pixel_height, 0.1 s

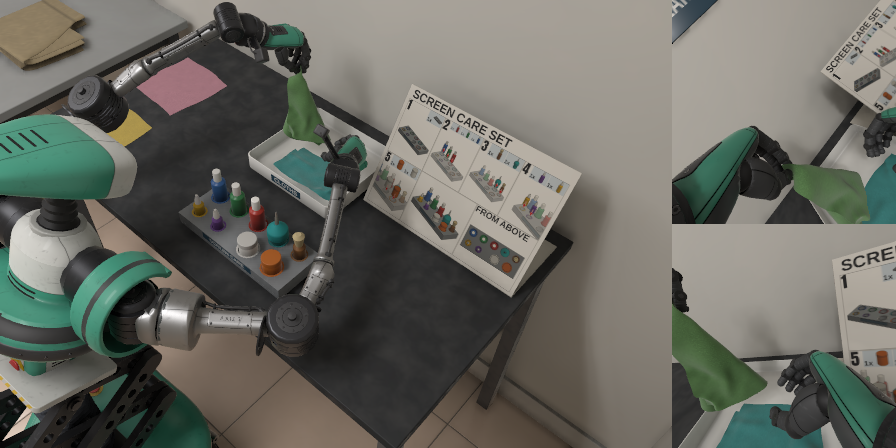R 0 1017 1132, -47 62 63, 76 -8 65, 29, tips 15 24 124, 21 69 125, 4 69 125, -13 69 122, -28 72 109. L -81 862 1237, 18 96 20, -85 26 -45, 0, tips 15 -44 123, 21 -56 125, 4 -52 124, -13 -50 122, -28 -52 109. Base. Camera 1124, 1 75 66, 100 -1 0

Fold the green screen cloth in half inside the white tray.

R331149107500501500501t500501500i500500500m500499500r500500500l500500500 L297067263499499500500t502491497i500508497m500501500r500500500l500500500 B500500500
